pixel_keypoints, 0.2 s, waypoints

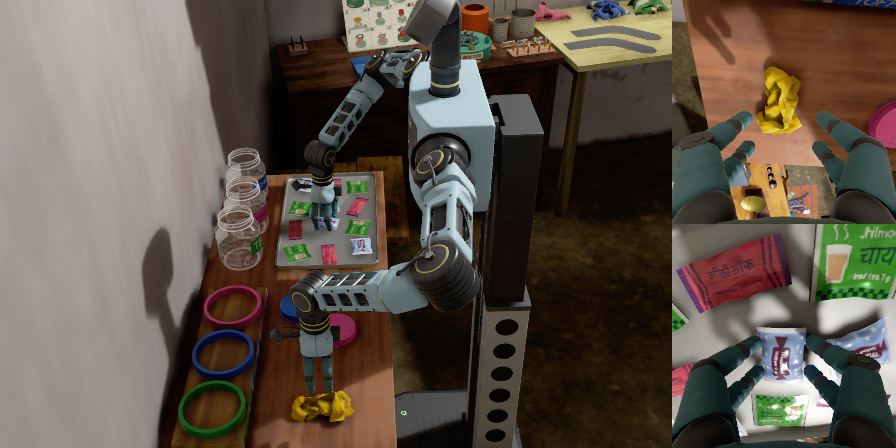R -30 -12 2156, 5 81 59, 21 -58 78, 44, tips 19 -30 131, 19 30 131, -19 30 131, -19 -30 131. L -35 310 1558, 5 81 58, -4 -58 81, 66, tips 19 41 131, 19 -41 131, -19 -41 131, -19 41 132. Base. Camera 1272, -6 -81 -59

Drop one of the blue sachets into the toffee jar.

R486441500486504499491482502t500500500i500500500m500500500r500500500 L478654498482693500483741496t500500500i500500500m500500500r500500500 B500500500
